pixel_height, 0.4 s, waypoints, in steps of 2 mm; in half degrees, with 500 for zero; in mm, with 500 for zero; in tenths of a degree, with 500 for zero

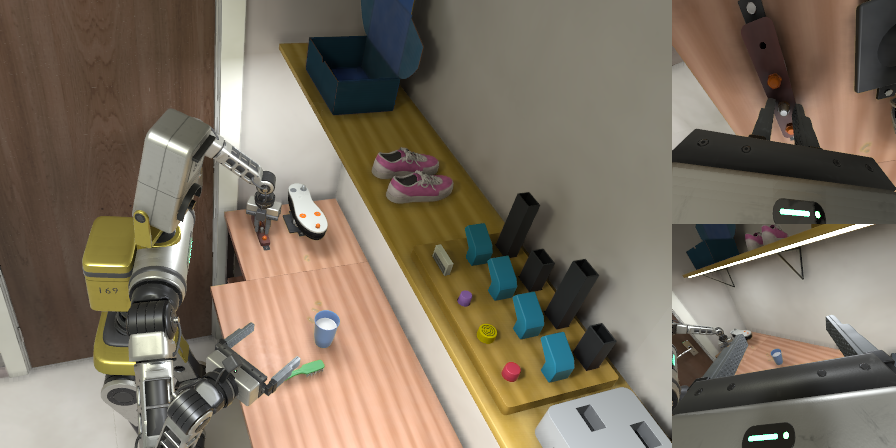R 12 1014 760, 62 7 78, 79 -2 -62, 110. L -51 1519 1636, 0 100 0, 98 0 -19, 25. Base. Camera 2315, 9 66 74, 99 -14 0

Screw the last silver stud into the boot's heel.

L261228398500500500475
